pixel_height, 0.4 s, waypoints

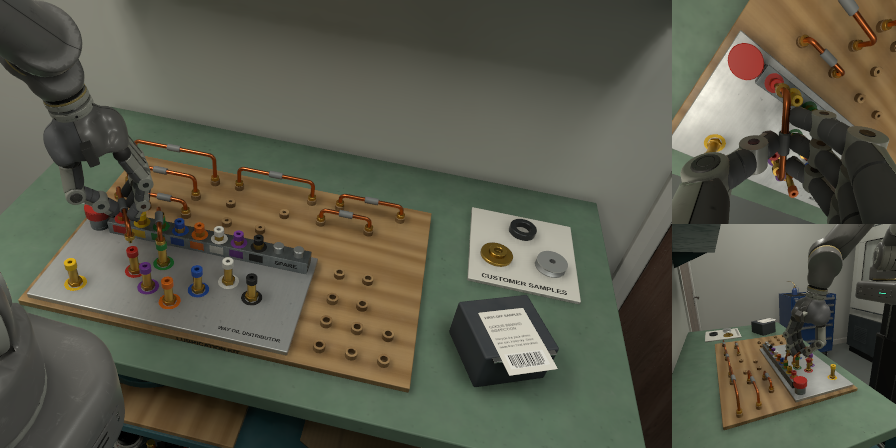R -285 629 746, 21 97 9, 89 -23 39, 8, tips 0 -16 176, 30 13 178, 0 15 178, -30 12 178. Base. Camera 758, 6 65 75, 100 -9 0

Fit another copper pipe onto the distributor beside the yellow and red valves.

R119202125500500500492t500510496i500495498m500494498r500495498
